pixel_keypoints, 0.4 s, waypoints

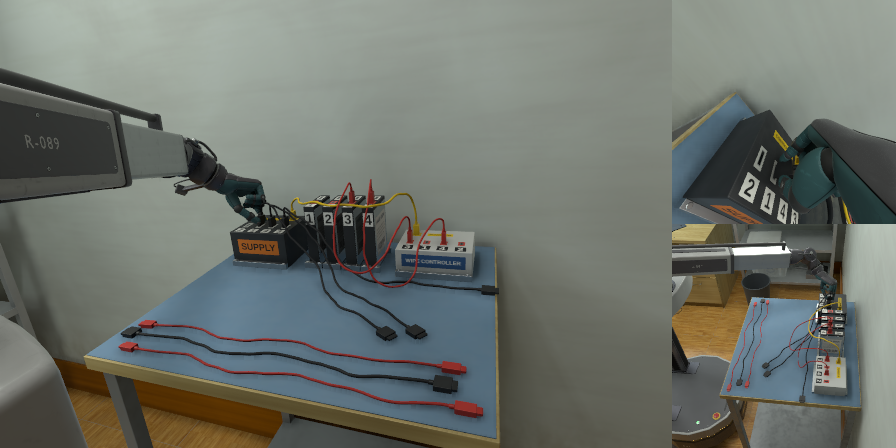R -197 -9 994, 47 87 15, 47 -39 79, 0, tips 6 40 118, 16 69 123, 7 33 70, -8 29 64, -17 31 57. Base. Camera 386, -9 -95 -31

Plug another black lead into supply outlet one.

R397434503419500503424496503t517540470i511445469m500500500r500500499l501500501 B500500500
